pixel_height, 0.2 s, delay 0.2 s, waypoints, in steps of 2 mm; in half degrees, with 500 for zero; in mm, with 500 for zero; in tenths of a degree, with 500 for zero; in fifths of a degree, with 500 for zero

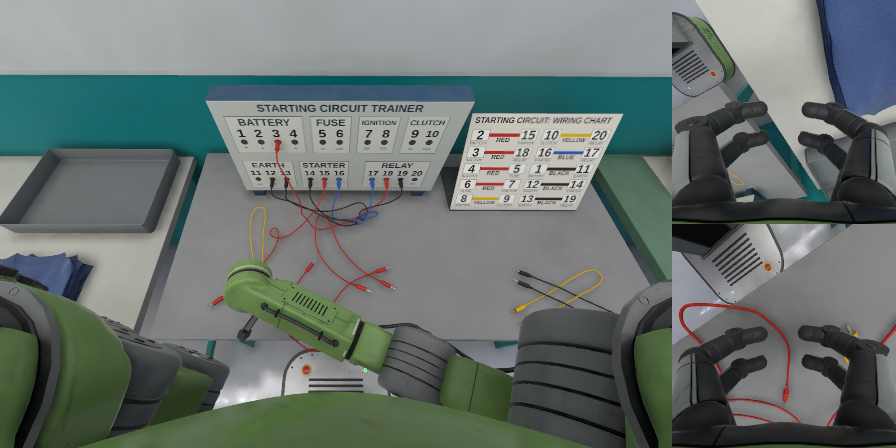R -151 736 161, 1 100 4, -88 -1 48, 29, tips 18 -23 131, 18 22 131, -18 27 131, -18 -28 131. L -640 618 154, 4 100 6, -89 1 45, 33, tips 19 25 131, 18 -24 131, -18 -24 131, -18 24 131. Base. Head 0 60. Camera 1594, 0 87 50, 100 0 0

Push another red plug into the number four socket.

R289289438499499500504t500499500i500503500m500498500r500502500 L047301488500500500499i500500500m500500500r500500500 B500500500 E503498
